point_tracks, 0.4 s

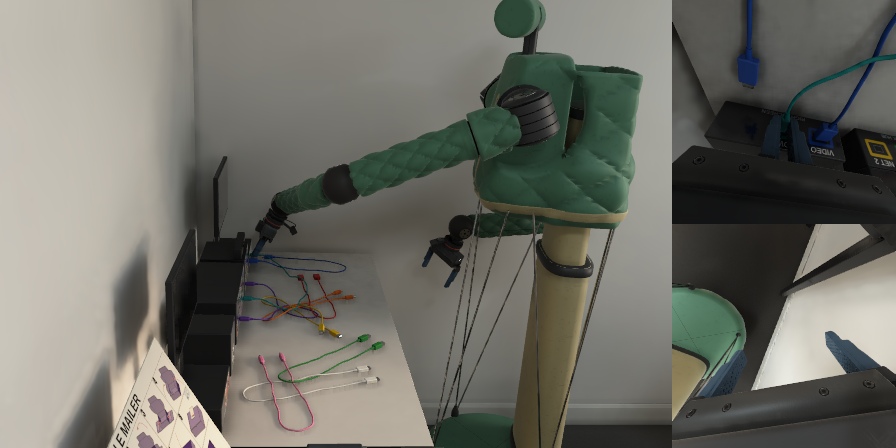R 365 182 2411, -35 82 46, -59 -57 57, 110. L -290 103 2403, -50 84 24, 6 31 -95, 11. Base. Camera 889, 4 -95 -31
0: (449.4, 246.5, 2.356)
1: (447.5, 284.1, 2.373)
2: (423.3, 262.1, 2.448)
10: (270.7, 223.7, 2.375)
11: (254.8, 252.8, 2.388)
12: (255.3, 249.9, 2.418)
base: (0.000, 0.000, 0.000)

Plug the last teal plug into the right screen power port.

0: (449.4, 246.5, 2.356)
1: (447.6, 284.0, 2.374)
2: (423.4, 262.1, 2.448)
10: (270.6, 223.9, 2.375)
11: (254.7, 253.8, 2.381)
12: (255.3, 249.3, 2.426)
